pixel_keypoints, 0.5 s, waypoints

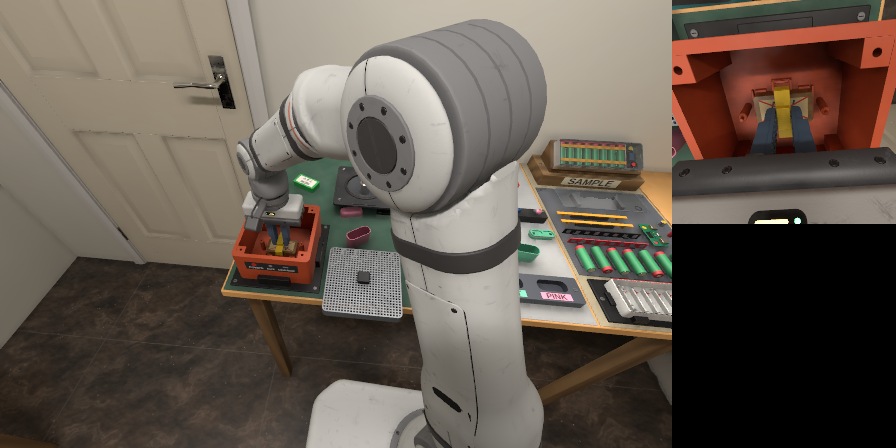R -124 33 678, 0 67 75, -99 -8 7, 15. Base. Head 8 48. Camera 579, 0 -67 -74

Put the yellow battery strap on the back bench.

R435430423451497434438496433 B500500500
